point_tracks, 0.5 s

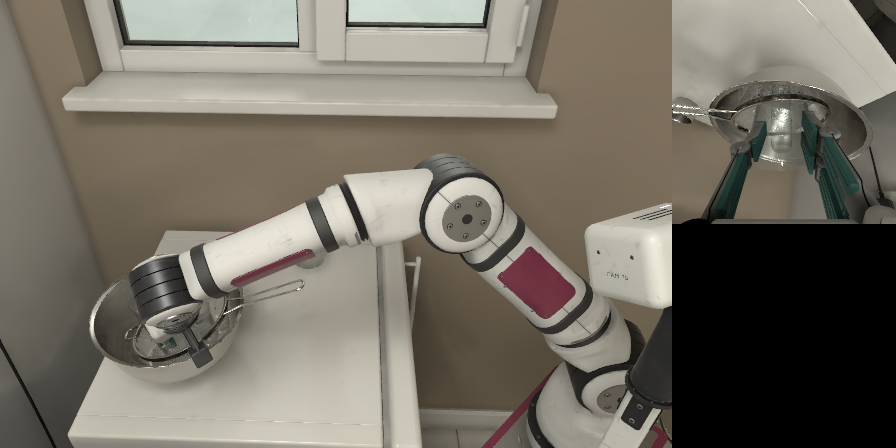R -245 161 839, -19 34 92, -82 46 -34, 40. Camera 791, 0 -80 -60
0: (174.2, 309.8, 0.729)
1: (197.9, 314.5, 0.850)
2: (163.0, 334.4, 0.829)

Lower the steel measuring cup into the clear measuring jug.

0: (172.1, 304.5, 0.698)
1: (196.8, 310.1, 0.818)
2: (160.6, 331.0, 0.798)
